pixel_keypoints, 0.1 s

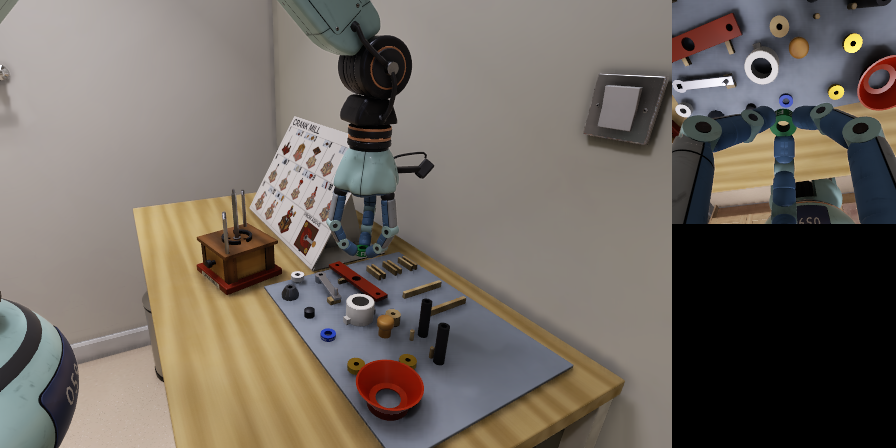R 41 32 606, -3 92 39, -24 37 -90, 16, tips 0 -16 146, 14 8 146, -14 8 146. Base. Camera 428, 3 -92 -39

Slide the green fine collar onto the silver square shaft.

R501393545499501531498509553t500507497i491494496m509494495 B500500500
